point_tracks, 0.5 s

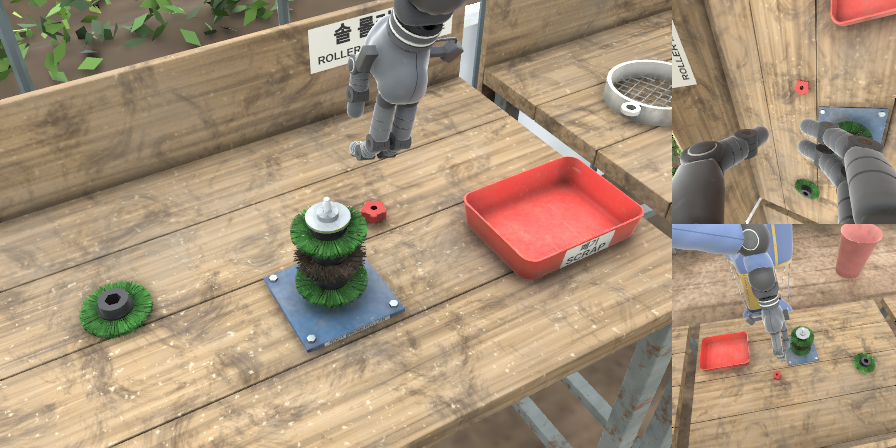R 37 -134 959, -27 47 84, 27 87 -40, 39, tips 0 -32 176, 15 30 178, -15 30 178. Base. Camera 746, -4 -74 -67
0: (392.1, 65.9, 0.859)
1: (356.2, 106.4, 0.971)
2: (368.7, 142.2, 0.947)
3: (0.000, -0.032, 0.176)
4: (0.015, 0.030, 0.178)
5: (-0.015, 0.030, 0.178)
base: (0.000, 0.000, 0.000)

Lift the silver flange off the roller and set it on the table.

0: (361.7, 67.9, 0.778)
1: (343.6, 123.8, 0.891)
2: (329.2, 155.9, 0.855)
3: (0.000, -0.031, 0.176)
base: (0.000, 0.000, -0.001)
